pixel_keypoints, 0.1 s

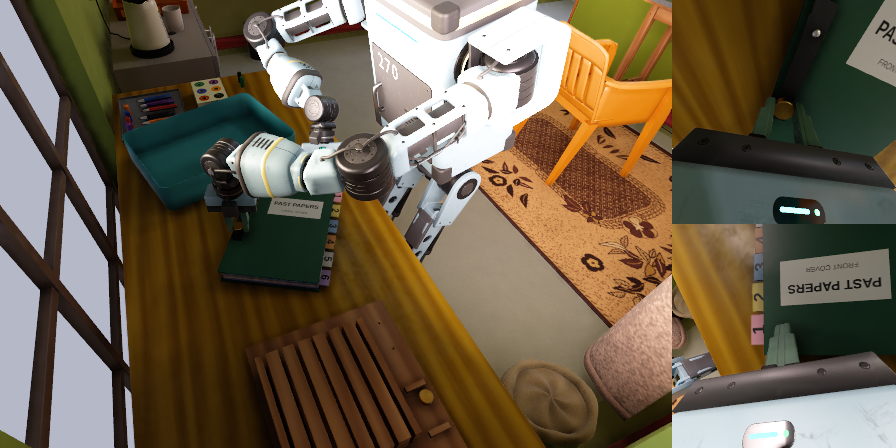R -34 -102 1134, 2 98 20, -100 3 -4, 0. L -240 6 1014, -2 67 74, 100 0 3, 25. Base. Camera 813, 2 -68 -73

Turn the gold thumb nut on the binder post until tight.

R486379501490445501483445501 L395449502406504498399500505
